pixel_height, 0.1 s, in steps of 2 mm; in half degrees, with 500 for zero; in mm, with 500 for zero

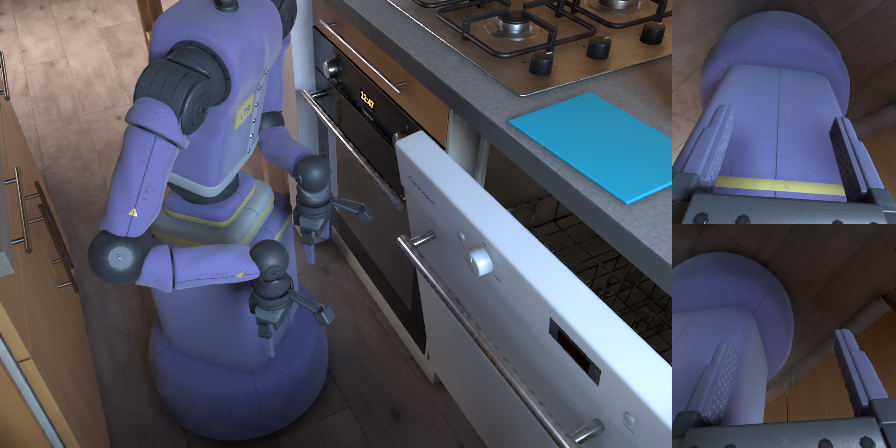R -124 874 720, 0 100 0, -35 0 -94, 68. L -61 865 934, 0 100 0, -35 0 -94, 68. Camera 1366, -2 66 76, 100 3 0

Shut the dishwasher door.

R285328252503501495493 L316244251
